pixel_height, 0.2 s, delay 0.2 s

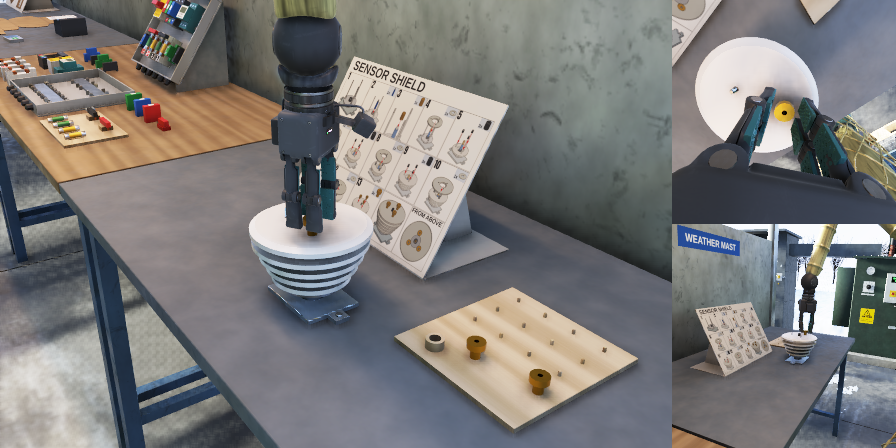R -34 390 855, 0 100 0, -39 0 -92, 33. Camera 555, 0 43 90, 100 0 0

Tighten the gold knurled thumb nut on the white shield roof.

R311210164500390500500
